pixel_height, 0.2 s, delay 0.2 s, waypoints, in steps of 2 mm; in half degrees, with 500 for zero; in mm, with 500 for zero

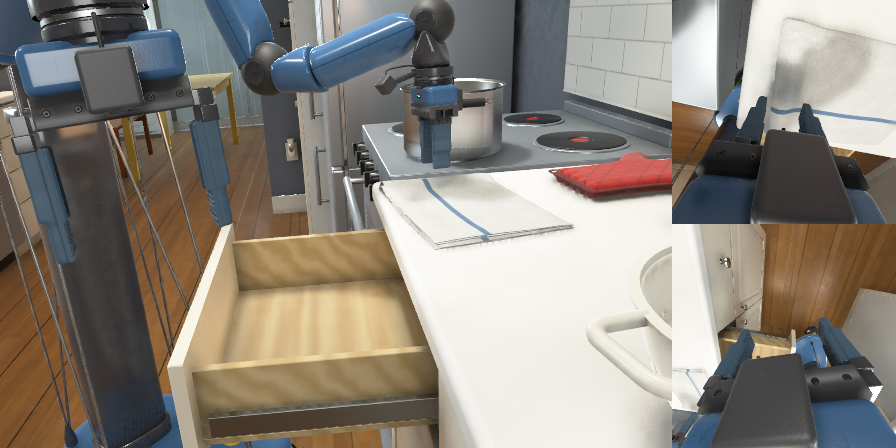R -141 126 368, 8 99 -9, -92 4 -38, 94. L 155 242 952, 1 100 -7, 20 -7 -98, 48. Camera 1206, -2 35 94, 100 7 0

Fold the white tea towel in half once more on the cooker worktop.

R143222540 L436177463
